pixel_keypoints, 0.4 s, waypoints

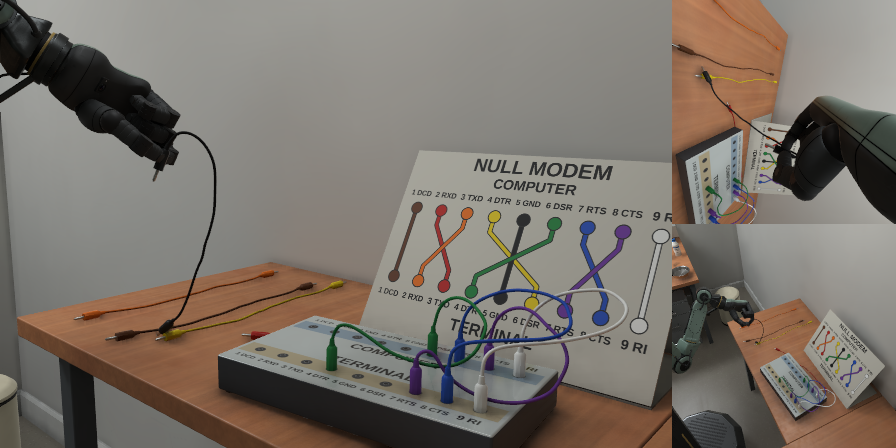R -209 -82 825, 77 61 -20, 25 1 97, 0, tips 22 45 128, 24 68 131, 8 54 76, -14 52 67. Base. Camera 326, 0 -99 -17

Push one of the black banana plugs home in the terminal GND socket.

R363316488434360457442358456t503516491i504484490m500500500r500500500 B500500500
